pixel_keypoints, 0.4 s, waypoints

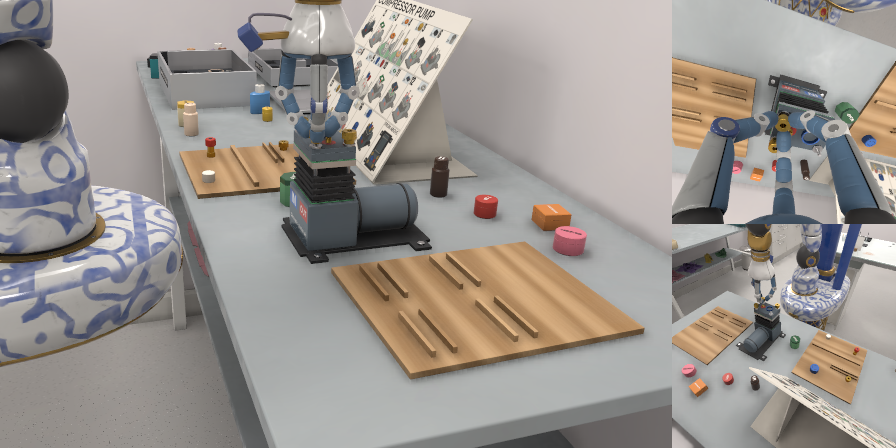R -24 -118 866, -2 92 39, -7 -40 92, 15, tips 0 -16 145, 11 8 146, -14 8 145. Base. Camera 406, 3 -92 -40

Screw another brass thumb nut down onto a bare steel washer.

R481207500487358513473354487t500502499i495495498m500500501 B500500500
